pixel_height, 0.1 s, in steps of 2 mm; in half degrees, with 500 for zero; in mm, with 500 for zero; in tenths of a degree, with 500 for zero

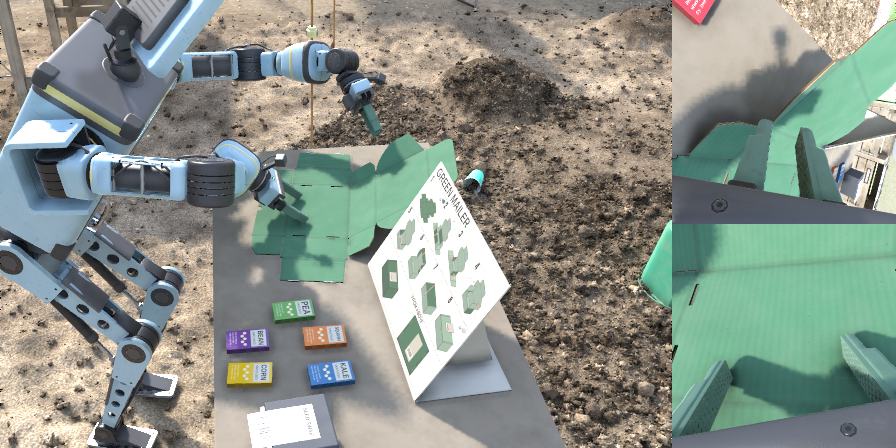R -77 1130 1666, 74 66 13, 18 0 -98, 96. L 117 1017 1860, 43 61 -67, 11 -77 -63, 22. Base. Camera 1948, 1 58 81, 100 -1 0

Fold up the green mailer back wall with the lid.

R298211400499500505500 L379132456479481526500 B500500500
